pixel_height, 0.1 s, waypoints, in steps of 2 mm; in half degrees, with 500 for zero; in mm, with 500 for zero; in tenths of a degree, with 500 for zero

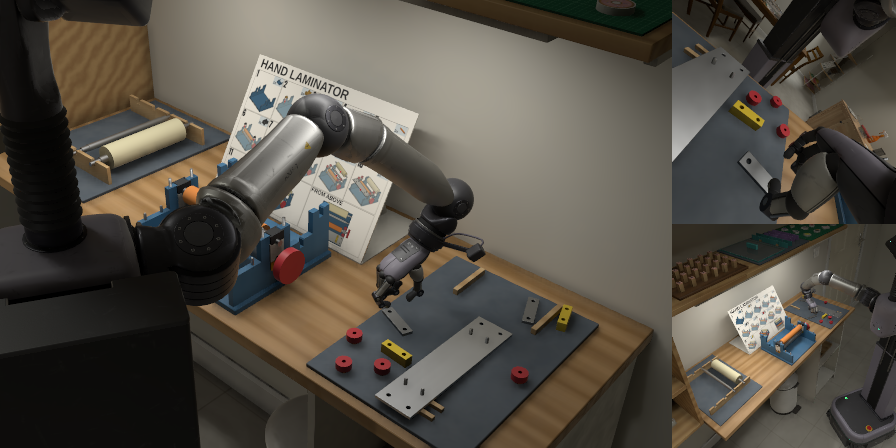R 126 871 1116, 0 100 0, -90 0 -44, 19, tips 13 18 91, 14 61 92, 5 37 62, -8 34 55. Base. Camera 1779, 1 54 84, 100 -2 0

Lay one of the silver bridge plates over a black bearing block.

R396321434500500500499t500500500i500500500m500500501r500500500 B499500500
